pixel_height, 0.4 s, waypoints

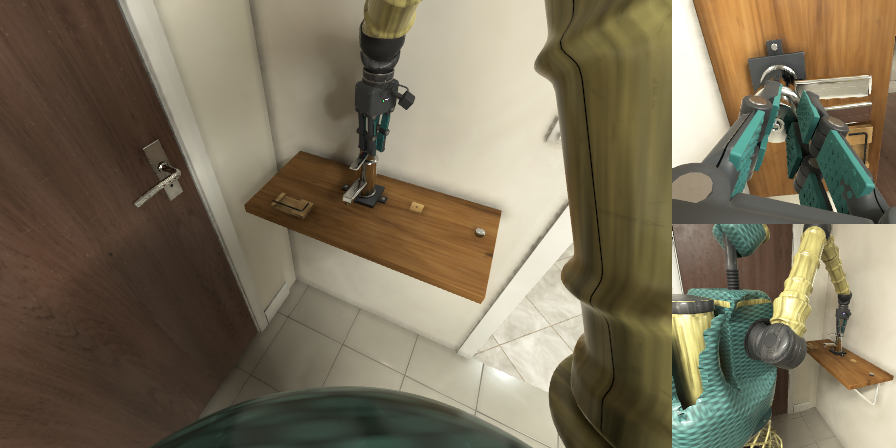R 87 411 651, 1 100 0, -77 0 -63, 17. Base. Head -4 47. Camera 586, 0 73 68, 100 0 0

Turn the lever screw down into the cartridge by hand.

R374139178500401500499 B500500500 E500500
